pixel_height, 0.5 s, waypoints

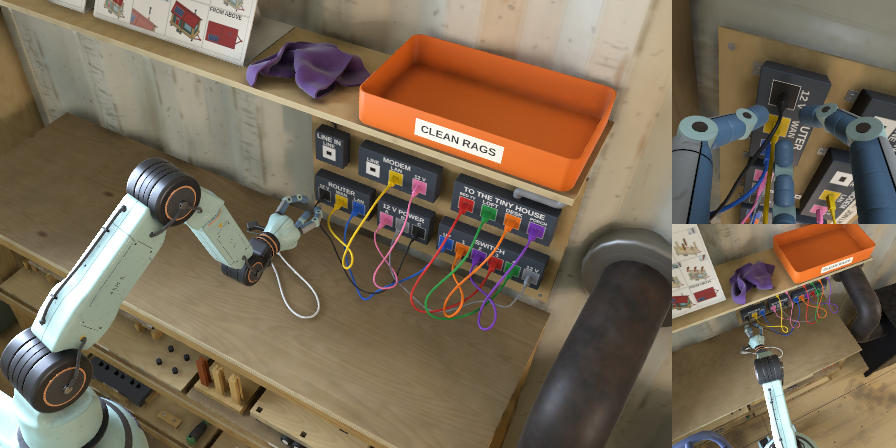R -71 1152 1235, 56 7 82, 28 -95 -11, 31, tips 0 -24 147, 20 12 147, -20 12 146. Base. Camera 1298, 0 70 72, 100 0 0

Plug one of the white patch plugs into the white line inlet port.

R295221141479465528498t500502500i500499500m500500500 B500500500
